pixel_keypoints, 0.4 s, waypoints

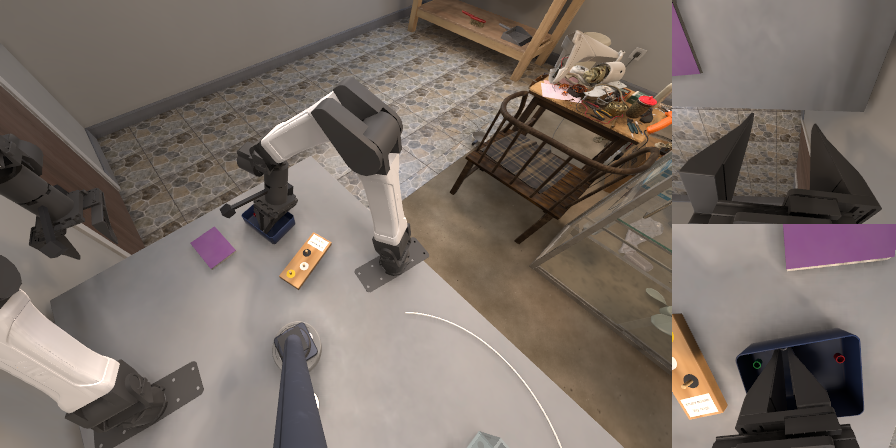R -196 17 712, -16 70 70, -78 -52 34, 9. L -537 52 581, 3 55 83, -87 42 -24, 75. Camera 631, 0 -53 -85

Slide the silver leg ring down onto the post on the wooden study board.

R425453485430509488425503485
